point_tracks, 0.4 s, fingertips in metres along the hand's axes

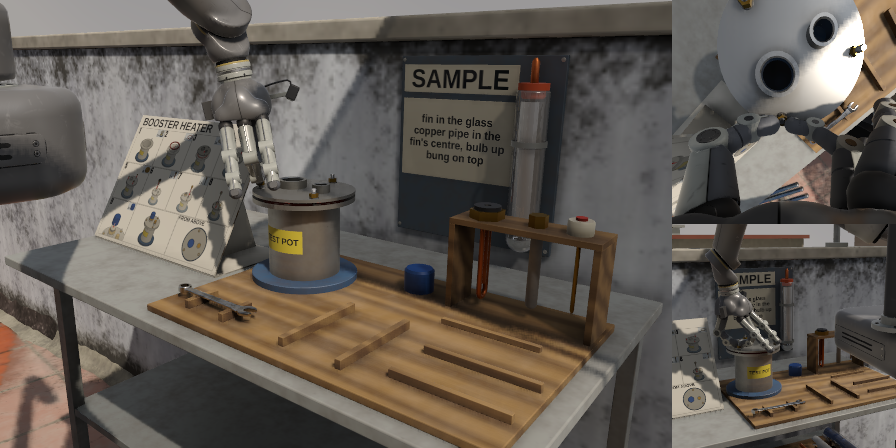R -134 -75 1057, 20 96 21, 7 20 -98, 5, tips 0 -18 159, 30 117 163, 0 11 160, -30 117 163. Base. Camera 385, 0 -97 -26
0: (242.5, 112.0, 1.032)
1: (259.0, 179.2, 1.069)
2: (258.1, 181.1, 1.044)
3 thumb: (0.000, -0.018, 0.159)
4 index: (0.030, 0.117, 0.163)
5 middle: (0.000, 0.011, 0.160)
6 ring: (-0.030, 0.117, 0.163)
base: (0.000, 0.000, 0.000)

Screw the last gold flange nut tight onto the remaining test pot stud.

0: (244.9, 112.2, 1.030)
1: (261.8, 179.5, 1.066)
2: (255.4, 182.1, 1.049)
3 thumb: (0.000, -0.007, 0.153)
4 index: (0.030, 0.110, 0.168)
5 middle: (0.000, -0.005, 0.151)
6 ring: (-0.030, 0.110, 0.168)
